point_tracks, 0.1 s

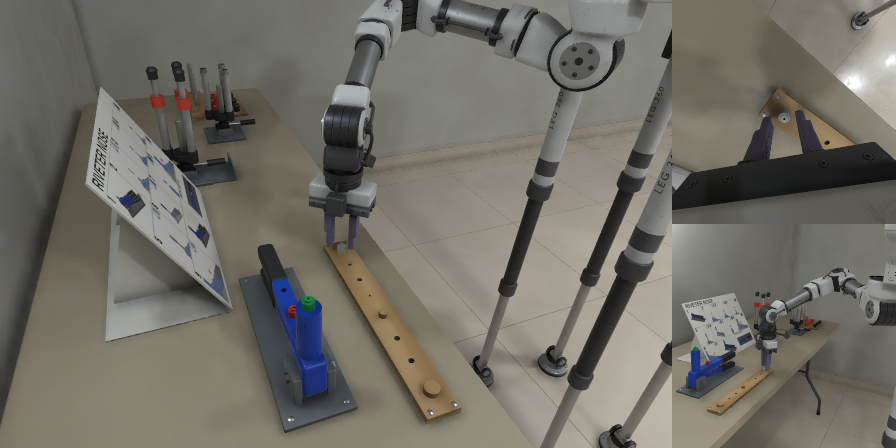R 10 29 856, -2 84 55, 94 20 -27, 32. Base. Camera 1293, 2 -84 -55
0: (342.0, 182.1, 0.790)
1: (327.3, 235.4, 0.863)
2: (353.4, 241.2, 0.848)
base: (0.000, 0.000, 0.000)

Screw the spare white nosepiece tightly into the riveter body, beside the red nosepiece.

0: (341.8, 187.1, 0.795)
1: (327.2, 239.7, 0.868)
2: (353.1, 245.5, 0.854)
